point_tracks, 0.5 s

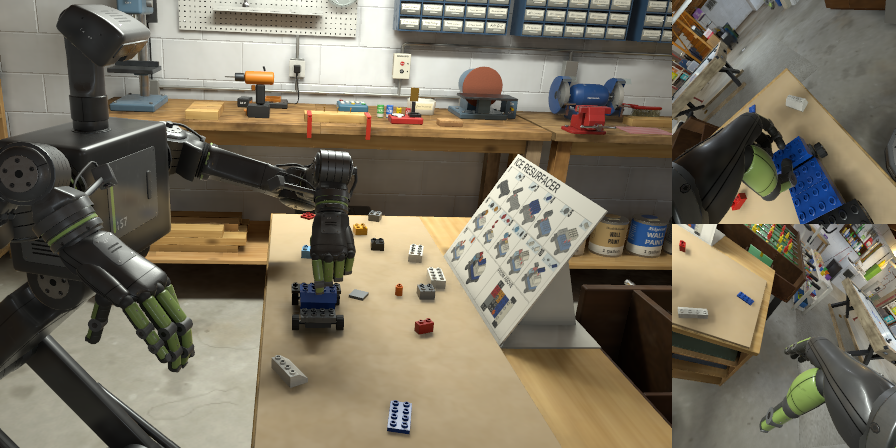R -229 138 709, -5 94 33, 97 12 -21, 96, tips 15 -12 123, 21 106 124, 4 106 125, -13 107 122, -28 104 102. L -28 117 1086, -5 94 35, -3 -35 94, 8, tips 18 -30 107, 19 -61 109, 7 -45 63, -10 -43 56, -22 -42 51. Base. Camera 563, 5 -94 -33
0: (131.0, 245.5, 0.669)
1: (93.3, 333.5, 0.721)
2: (183.4, 349.9, 0.696)
3: (0.015, -0.012, 0.123)
4: (0.021, 0.106, 0.124)
5: (0.004, 0.106, 0.125)
6: (-0.013, 0.107, 0.122)
7: (-0.028, 0.104, 0.102)
10: (322.3, 226.0, 1.044)
11: (319.4, 285.5, 1.099)
12: (319.6, 292.6, 1.072)
13: (0.018, -0.030, 0.107)
14: (0.019, -0.061, 0.109)
15: (0.007, -0.045, 0.063)
16: (-0.010, -0.043, 0.056)
17: (-0.022, -0.042, 0.051)
base: (0.000, 0.000, 0.000)

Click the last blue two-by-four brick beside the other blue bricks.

0: (130.9, 245.7, 0.669)
1: (93.2, 333.8, 0.720)
2: (183.4, 350.1, 0.696)
10: (321.9, 236.9, 1.049)
11: (319.2, 296.3, 1.101)
12: (319.3, 301.6, 1.082)
13: (0.018, -0.037, 0.104)
14: (0.020, -0.053, 0.104)
